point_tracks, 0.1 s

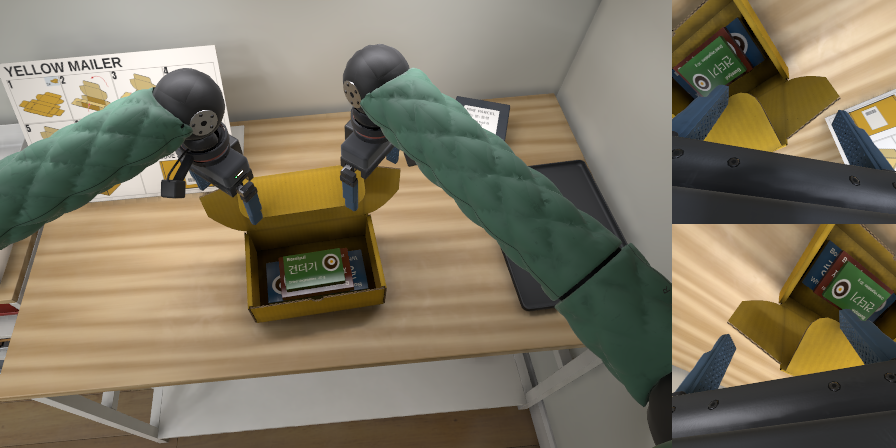R 61 -76 779, 4 53 85, -60 69 -40, 110. L -177 -42 770, 5 53 85, -80 -49 35, 110. Base. Camera 832, -4 -53 -85
0: (373.9, 127.3, 0.678)
1: (393.0, 153.1, 0.806)
2: (349.0, 204.0, 0.753)
10: (207.6, 149.5, 0.668)
11: (200.3, 179.9, 0.793)
12: (256.9, 216.6, 0.747)
base: (0.000, 0.000, 0.000)

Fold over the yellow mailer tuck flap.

0: (373.4, 130.8, 0.687)
1: (393.3, 158.4, 0.811)
2: (347.8, 202.9, 0.766)
10: (209.5, 153.0, 0.678)
11: (201.7, 185.2, 0.799)
12: (257.8, 215.6, 0.761)
